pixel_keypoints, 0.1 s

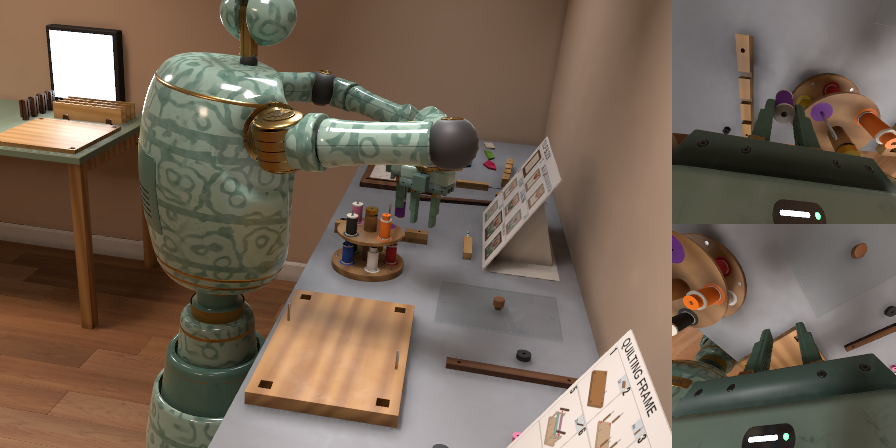R 194 -10 1590, -6 93 37, 85 24 -47, 33. L 168 -60 1849, -6 92 38, -28 35 -89, 26. Base. Camera 778, 6 -92 -38

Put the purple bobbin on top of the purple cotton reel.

R591415501 L568398501561467502565461499 B498488513
